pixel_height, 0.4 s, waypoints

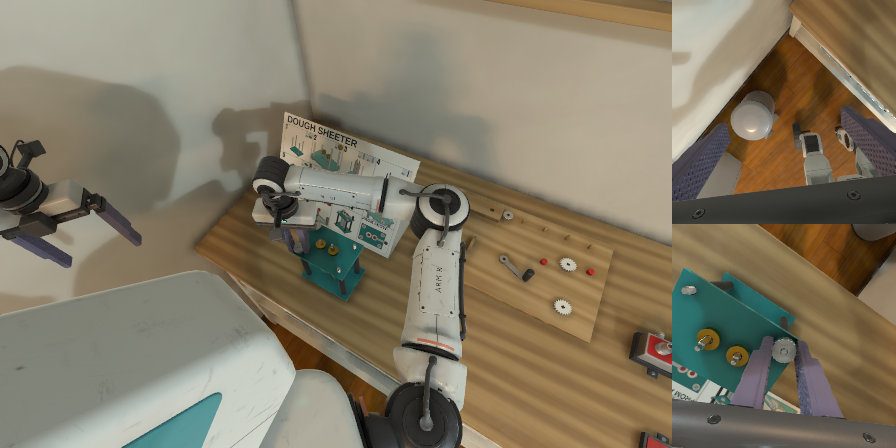R -163 716 405, 0 100 0, -99 0 13, 25. L -523 542 322, 0 100 0, 95 0 30, 128. Base. Camera 890, -8 84 54, 100 10 0

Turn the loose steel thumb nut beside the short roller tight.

R298246175500594500475 L099248348 B500500500
